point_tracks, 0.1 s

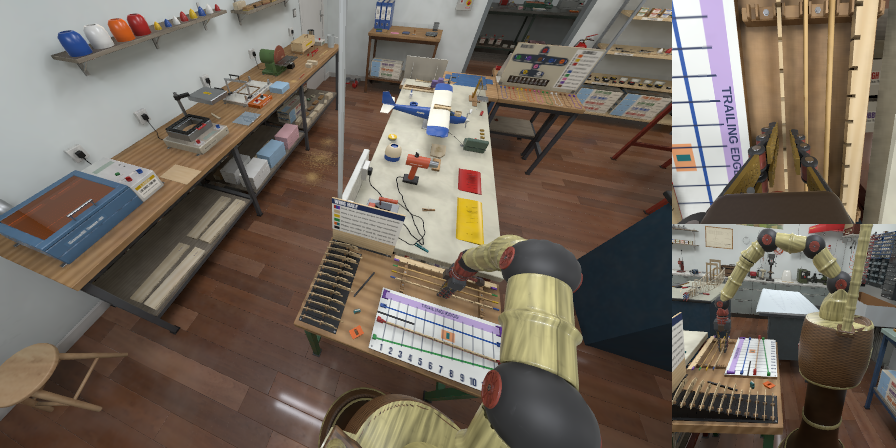R 478 301 1036, 0 62 78, 33 -74 59, 18. Base. Camera 1040, 0 -62 -78
0: (452.9, 278.9, 0.942)
1: (442.1, 294.6, 1.025)
2: (442.6, 286.8, 1.047)
base: (0.000, 0.000, 0.000)

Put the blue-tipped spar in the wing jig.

0: (452.9, 278.7, 0.942)
1: (442.1, 292.4, 1.030)
2: (442.4, 288.4, 1.042)
